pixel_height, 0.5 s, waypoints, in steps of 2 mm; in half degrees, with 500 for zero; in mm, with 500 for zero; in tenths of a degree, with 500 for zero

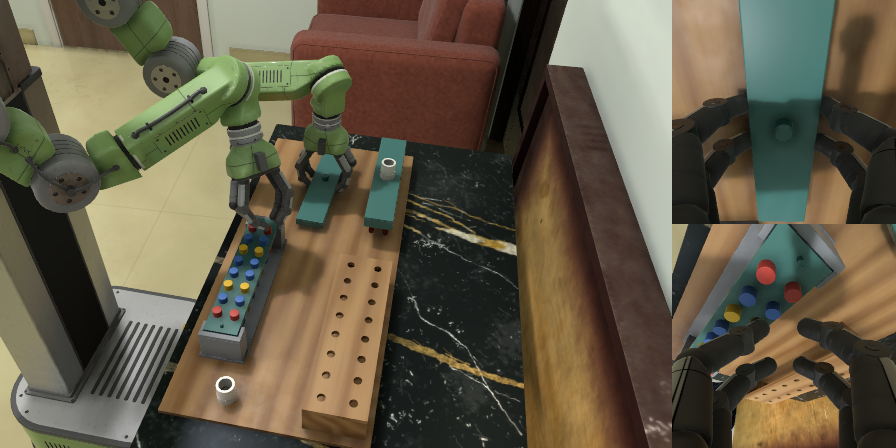R -100 754 808, 23 91 -35, 85 0 53, 22, tips 18 -19 146, 18 19 147, -18 15 145, -18 -15 145. L 6 848 1044, 0 100 0, 97 0 -23, 52, tips 18 34 146, 18 -34 146, -18 -34 146, -18 34 146. Base. Camera 1597, 2 69 73, 100 -4 0

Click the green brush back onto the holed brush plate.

R243262422499464500501t500500500i500500500m500503501r500496502 L325156409500499500485t500478493i500532489m500532490r500468489 B500500500
